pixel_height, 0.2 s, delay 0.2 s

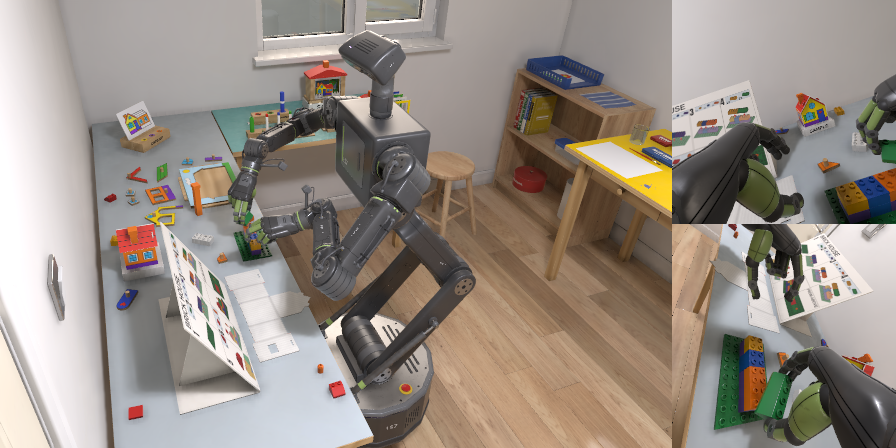R -270 1024 1548, -14 99 -5, -22 -8 -97, 58, tips 15 11 124, 24 85 125, 7 84 125, -10 42 56, -22 42 51. L -199 994 1377, -55 82 18, 80 45 40, 54, tips 15 -12 124, 23 -81 126, 7 -81 125, -10 -40 66, -21 -39 59. Base. Camera 1109, 2 56 83, 100 -3 0

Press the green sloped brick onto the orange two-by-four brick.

R246216088504465498485t501521497i499490499m500490498r500500500l501500500 L258238115500500500501t501500500i500499500m500499500r500500500l501500499 B500500500
